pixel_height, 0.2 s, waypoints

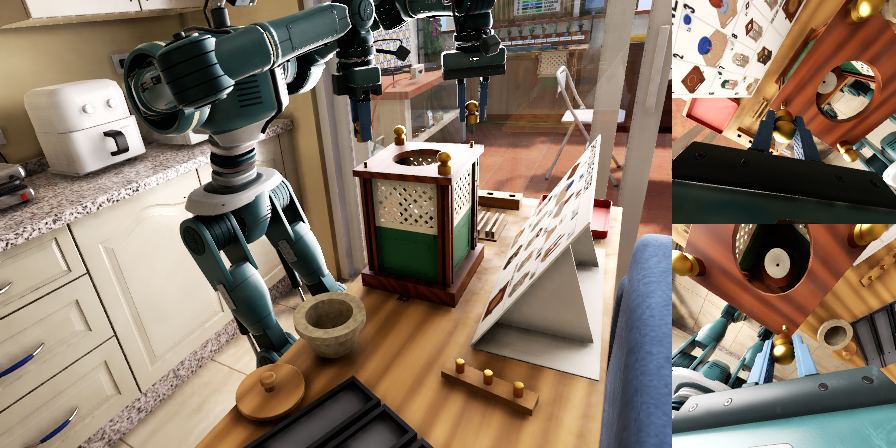R 27 201 815, -1 100 0, 30 0 -96, 26. L 247 203 862, 0 100 0, -99 0 16, 26. Base. Camera 536, -5 43 90, 99 12 0

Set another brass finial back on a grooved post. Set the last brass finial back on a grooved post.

R362135328500500500474 L471117326500500500474
